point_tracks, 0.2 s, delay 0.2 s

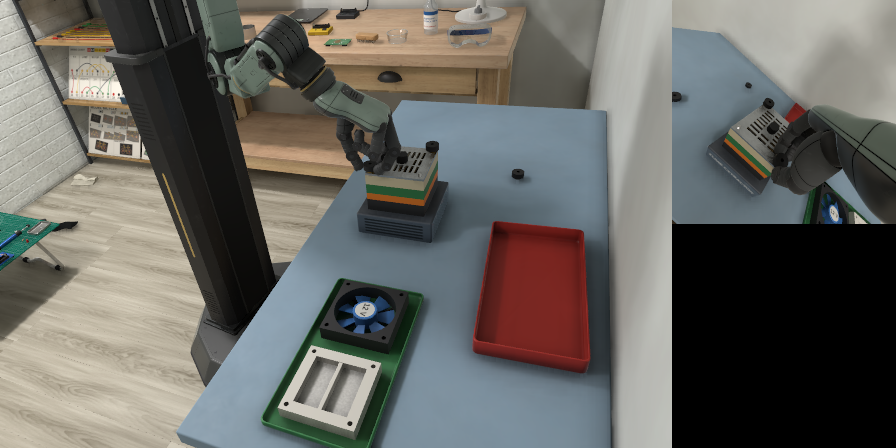R 61 -115 933, 11 79 60, 97 5 -25, 20, tips 19 36 148, 31 75 150, 8 75 150, -13 52 67. Camera 623, -12 -79 -60
0: (362.8, 100.5, 0.861)
1: (357.5, 160.8, 0.938)
2: (378.6, 161.2, 0.929)
3: (0.019, 0.036, 0.148)
4: (0.031, 0.075, 0.150)
5: (0.008, 0.075, 0.150)
6: (-0.013, 0.052, 0.067)

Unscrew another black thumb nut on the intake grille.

0: (363.3, 100.1, 0.863)
1: (358.9, 157.3, 0.949)
2: (378.5, 164.3, 0.920)
3: (0.019, 0.033, 0.148)
4: (0.031, 0.079, 0.150)
5: (0.008, 0.079, 0.150)
6: (-0.013, 0.051, 0.068)
